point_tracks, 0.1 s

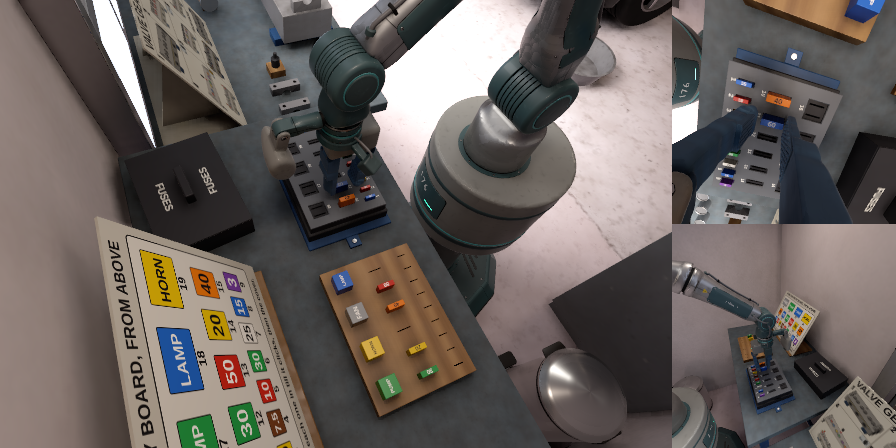R -5 -72 710, -8 48 87, -92 31 -25, 34. Camera 1524, 7 -48 -88
0: (337.5, 138.3, 0.606)
1: (345.7, 178.9, 0.717)
2: (318.2, 187.4, 0.704)

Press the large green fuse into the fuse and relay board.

0: (342.8, 141.9, 0.583)
1: (350.5, 183.3, 0.694)
2: (322.1, 192.1, 0.681)
